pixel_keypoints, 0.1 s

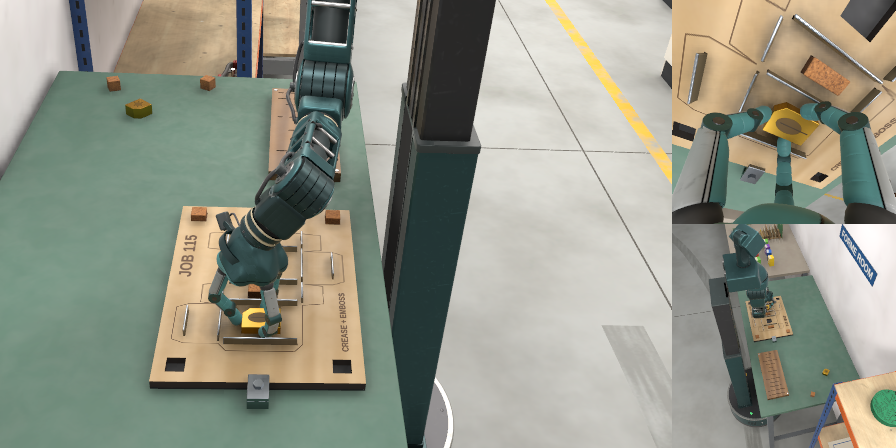R -121 138 1193, -3 80 60, 100 0 5, 41, tips 0 -26 152, 27 15 152, -26 15 152. Base. Camera 853, 6 -81 -59

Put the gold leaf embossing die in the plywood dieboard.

R416541499396635499441635499t500499500i501500500m499500500 B500500500
